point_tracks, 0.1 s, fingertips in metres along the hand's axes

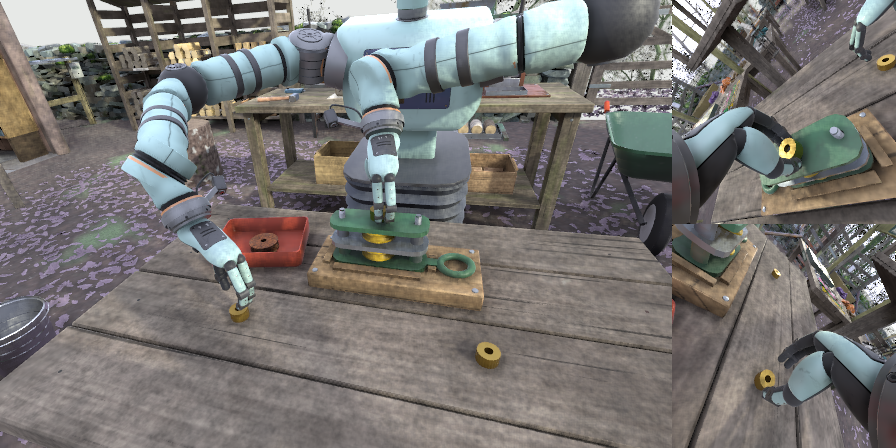R -149 99 504, 6 86 50, 73 30 -61, 40, tips 13 13 104, 18 65 105, 4 66 105. L 68 -20 531, 6 86 50, -6 -50 86, 24, tips 11 -21 104, 18 -58 105, 4 -59 105. Base. Camera 377, -7 -86 -50
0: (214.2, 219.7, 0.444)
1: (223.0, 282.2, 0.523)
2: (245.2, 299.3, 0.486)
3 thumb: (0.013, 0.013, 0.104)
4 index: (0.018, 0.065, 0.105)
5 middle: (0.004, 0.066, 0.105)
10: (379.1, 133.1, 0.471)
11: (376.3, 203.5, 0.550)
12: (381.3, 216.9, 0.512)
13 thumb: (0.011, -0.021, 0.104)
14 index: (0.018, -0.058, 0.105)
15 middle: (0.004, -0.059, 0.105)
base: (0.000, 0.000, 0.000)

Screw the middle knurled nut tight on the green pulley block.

0: (214.4, 219.8, 0.444)
1: (223.1, 282.3, 0.523)
2: (245.3, 299.5, 0.486)
10: (377.9, 132.7, 0.471)
11: (375.3, 203.5, 0.550)
12: (381.4, 216.5, 0.512)
13 thumb: (0.012, -0.022, 0.104)
14 index: (0.018, -0.059, 0.105)
15 middle: (0.004, -0.060, 0.105)
